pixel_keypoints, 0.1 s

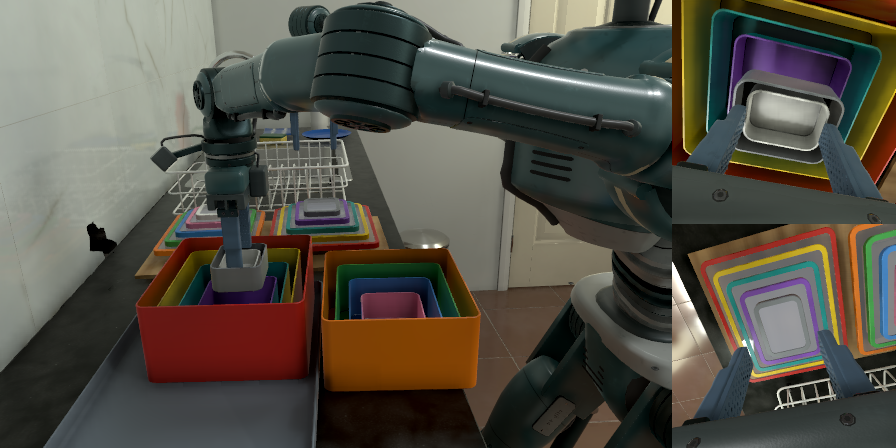R -39 -152 1035, 2 94 34, -100 3 -2, 58. L -132 34 754, 3 94 33, 0 -33 94, 65. Base. Camera 415, -3 -94 -33

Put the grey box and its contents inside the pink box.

R476280500 L411374481423491486413525478 B500500500
